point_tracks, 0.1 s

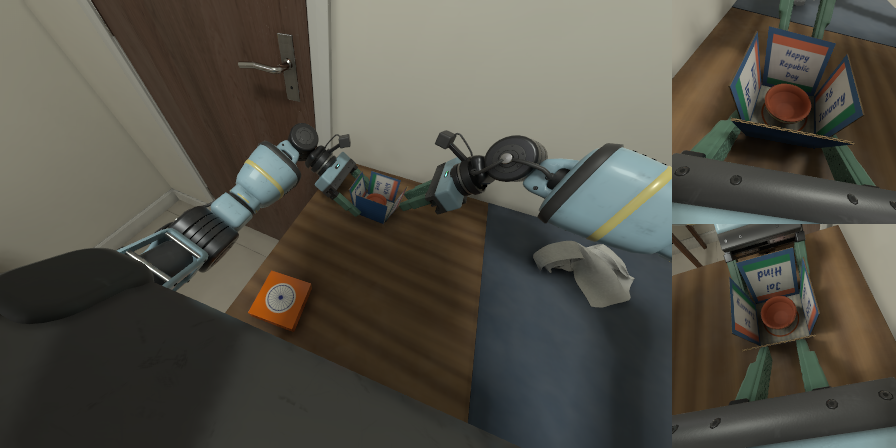R 168 -56 524, -58 22 79, 46 -70 54, 30. L 71 -66 590, 75 64 20, -47 71 -53, 88. Base. Camera 447, 0 -61 -80
0: (458.9, 179.8, 0.430)
1: (403.8, 206.2, 0.510)
2: (410.0, 192.3, 0.538)
10: (327.8, 166.7, 0.567)
11: (353.4, 212.0, 0.562)
12: (369.9, 185.2, 0.619)
base: (0.000, 0.000, 0.000)

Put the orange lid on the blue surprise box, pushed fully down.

0: (452.2, 176.5, 0.431)
1: (398.4, 203.4, 0.512)
2: (404.9, 189.6, 0.539)
10: (327.8, 166.7, 0.567)
11: (353.4, 211.9, 0.562)
12: (369.9, 185.2, 0.619)
